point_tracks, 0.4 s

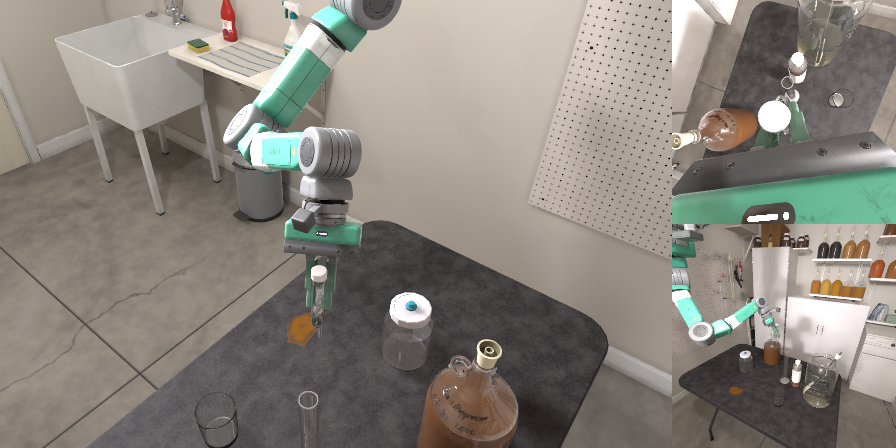R -26 116 800, -7 99 15, -99 -9 10, 15. Camera 1011, 1 -78 -63
0: (323.6, 221.3, 0.782)
1: (329.5, 299.7, 0.798)
2: (307.0, 297.4, 0.802)

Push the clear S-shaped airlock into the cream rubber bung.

0: (385.9, 205.8, 0.756)
1: (393.3, 286.0, 0.775)
2: (379.9, 286.5, 0.774)
